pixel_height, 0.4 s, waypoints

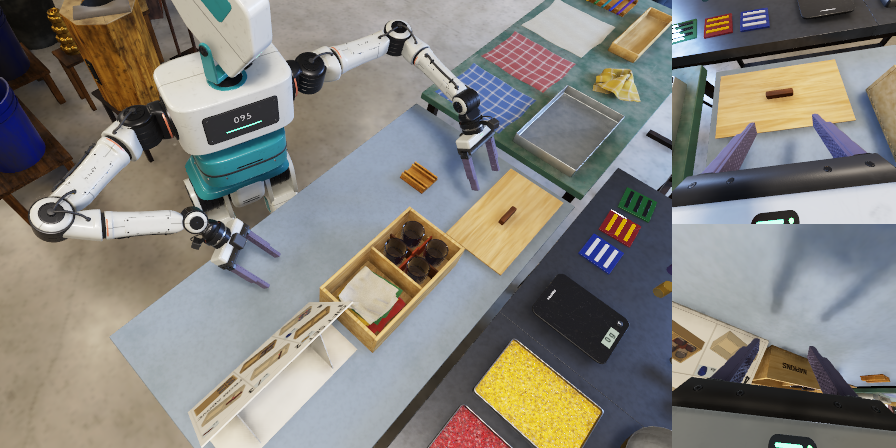R -148 1132 572, 69 71 -16, 23 0 97, 90. L 515 1088 890, 41 82 -40, -70 -1 -72, 104. Base. Camera 1211, 3 84 54, 100 -4 0

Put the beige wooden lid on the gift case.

L505204062500500500500 B500500500
